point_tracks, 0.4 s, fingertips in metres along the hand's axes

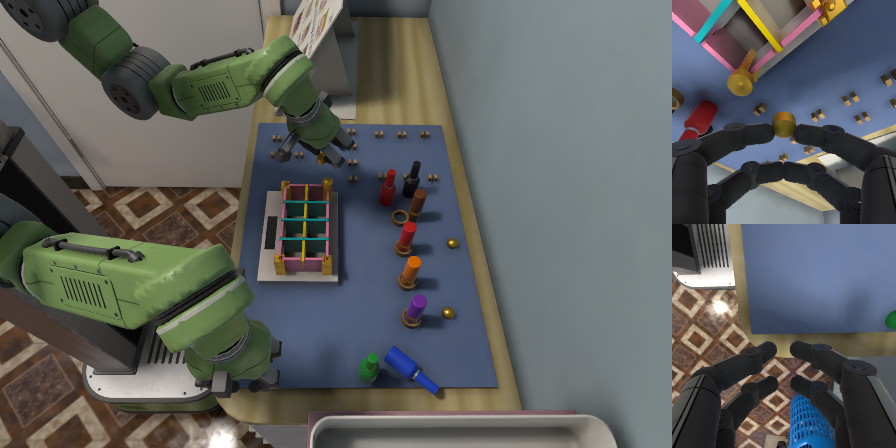R -124 200 550, -3 55 83, 100 0 3, 11, tips 18 -14 147, 18 13 146, -18 14 146, -18 -14 146. L -14 -146 797, 25 25 94, -76 -54 35, 14, tips 19 14 130, 18 -16 131, -18 -6 130, -18 6 130. Base. Camera 1570, 2 -55 -83
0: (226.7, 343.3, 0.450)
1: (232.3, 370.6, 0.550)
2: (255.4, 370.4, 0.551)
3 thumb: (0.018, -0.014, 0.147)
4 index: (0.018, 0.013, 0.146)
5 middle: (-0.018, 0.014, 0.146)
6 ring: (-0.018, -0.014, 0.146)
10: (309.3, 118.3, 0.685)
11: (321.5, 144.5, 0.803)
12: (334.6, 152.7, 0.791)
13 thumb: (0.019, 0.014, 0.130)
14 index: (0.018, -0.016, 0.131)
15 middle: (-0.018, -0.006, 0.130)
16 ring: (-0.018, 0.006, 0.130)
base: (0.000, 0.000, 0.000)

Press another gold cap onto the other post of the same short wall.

0: (226.6, 343.2, 0.450)
1: (232.2, 370.6, 0.550)
2: (255.5, 370.4, 0.551)
10: (268.9, 137.5, 0.663)
11: (289.4, 163.1, 0.779)
12: (297.0, 168.3, 0.773)
13 thumb: (0.019, 0.011, 0.128)
14 index: (0.018, -0.010, 0.127)
15 middle: (-0.018, -0.001, 0.128)
16 ring: (-0.018, 0.001, 0.128)
